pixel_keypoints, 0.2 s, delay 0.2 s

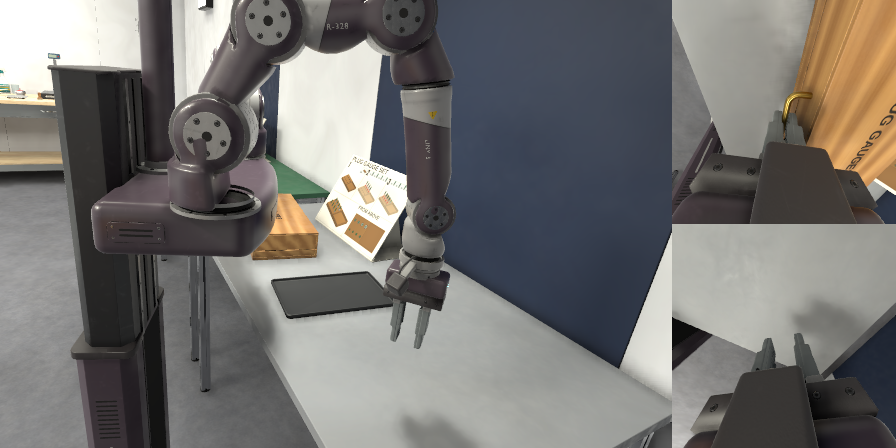R 121 189 715, -10 94 33, 92 21 -32, 29. L -339 -21 1455, 12 91 39, 95 -22 24, 8. Base. Camera 562, 9 -94 -34

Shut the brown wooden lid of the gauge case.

R581569499 L394442501404489500399491501 B500500500
